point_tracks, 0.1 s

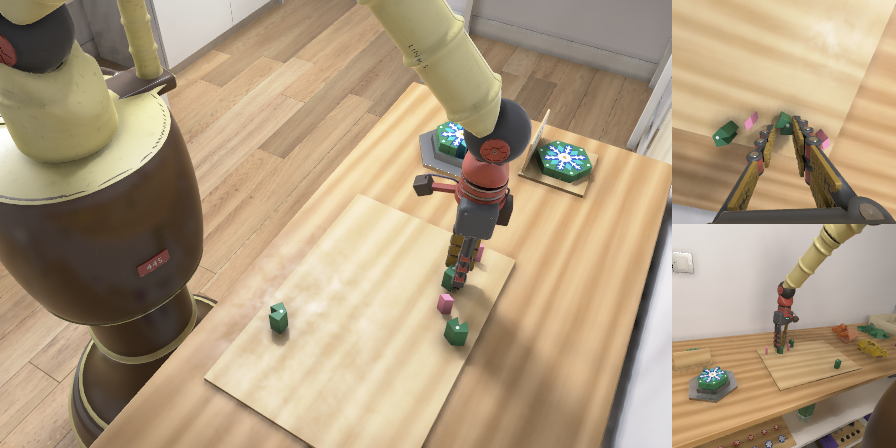R 201 71 906, 0 68 74, 23 -72 66, 27. Camera 773, 1 -68 -74
0: (472.9, 216.4, 0.818)
1: (458.0, 278.4, 0.891)
2: (460.3, 256.3, 0.922)

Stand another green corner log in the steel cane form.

0: (472.9, 214.7, 0.816)
1: (458.7, 270.6, 0.898)
2: (459.7, 261.1, 0.911)
